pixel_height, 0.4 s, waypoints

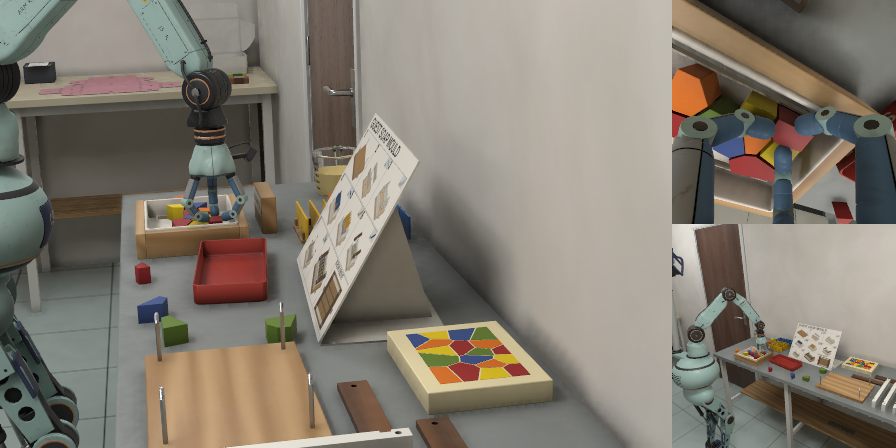R -249 539 2056, 1 100 -1, 16 -2 -99, 24, tips 0 -18 132, 19 9 133, -19 10 133. Base. Camera 586, -1 26 97, 100 3 0

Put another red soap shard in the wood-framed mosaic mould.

R214219047500500500508t500495500i503502500m497503500 B500500500
